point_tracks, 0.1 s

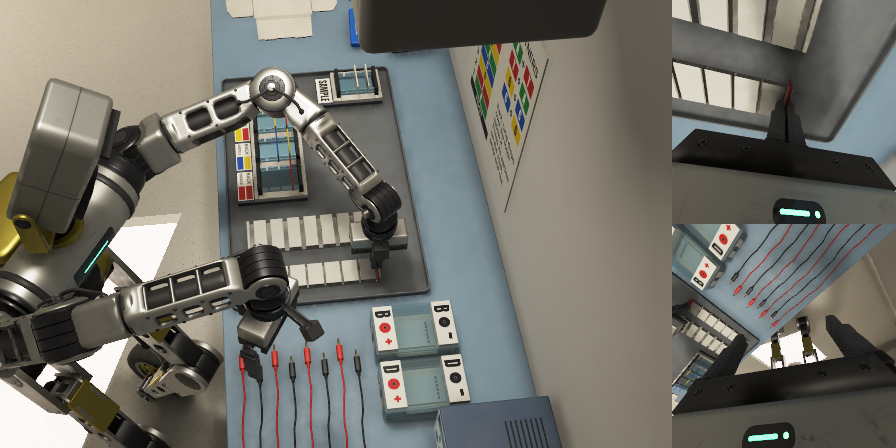R -100 183 1359, 0 56 83, -42 75 -51, 110. L 83 78 1780, 0 56 83, 99 -9 6, 2. Base. Camera 1559, 0 -56 -83
0: (266.7, 302.4, 1.259)
1: (290.0, 306.3, 1.392)
2: (252.5, 374.3, 1.325)
10: (377.8, 228.1, 1.680)
11: (380.6, 260.2, 1.780)
12: (370.2, 261.2, 1.779)
base: (0.000, 0.000, 0.000)

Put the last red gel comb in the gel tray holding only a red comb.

0: (266.7, 302.3, 1.259)
1: (289.9, 306.3, 1.392)
2: (252.4, 374.3, 1.325)
10: (377.1, 220.9, 1.664)
11: (379.6, 253.8, 1.764)
12: (369.9, 254.7, 1.762)
